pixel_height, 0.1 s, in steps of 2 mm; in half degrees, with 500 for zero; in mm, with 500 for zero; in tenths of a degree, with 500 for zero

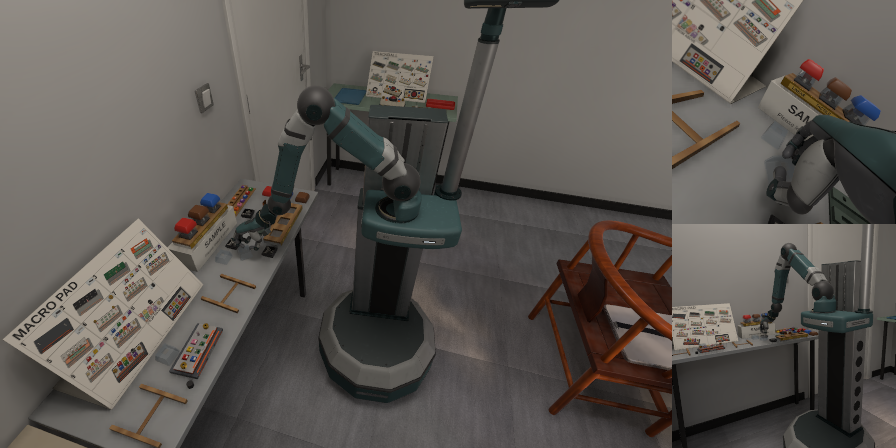R -314 889 885, -10 98 -15, -96 -5 27, 7, tips 18 31 106, 18 63 108, 6 43 74. Base. Camera 1691, 0 65 76, 100 -1 0

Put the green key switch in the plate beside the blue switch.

R246248401500500500499t500500500i500500500m500500500 B446500500
